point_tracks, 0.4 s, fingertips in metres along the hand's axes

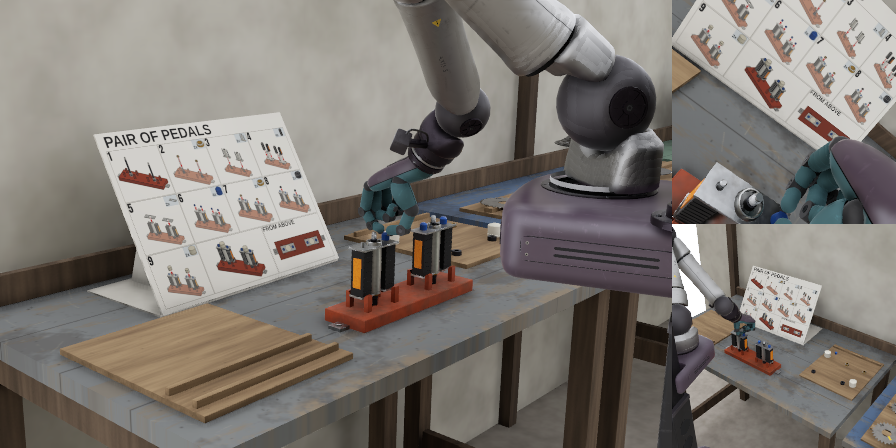R 76 20 1351, -3 96 26, -74 -20 64, 0, tips 17 36 105, 19 56 107, 6 44 74, -10 40 66, -21 39 59. Base. Camera 1261, 1 -97 -24
0: (388.6, 158.7, 1.319)
1: (389.7, 237.3, 1.344)
2: (379.6, 234.5, 1.357)
3 thumb: (0.017, 0.036, 0.105)
4 index: (0.019, 0.056, 0.107)
5 middle: (0.006, 0.044, 0.074)
6 ring: (-0.010, 0.040, 0.066)
7 little: (-0.021, 0.039, 0.059)
base: (0.000, 0.000, 0.000)

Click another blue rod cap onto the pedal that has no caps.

0: (389.9, 167.3, 1.320)
1: (391.1, 245.7, 1.345)
2: (380.9, 242.9, 1.358)
3 thumb: (0.017, 0.038, 0.104)
4 index: (0.019, 0.053, 0.106)
5 middle: (0.006, 0.044, 0.072)
6 ring: (-0.010, 0.041, 0.063)
7 little: (-0.021, 0.039, 0.057)
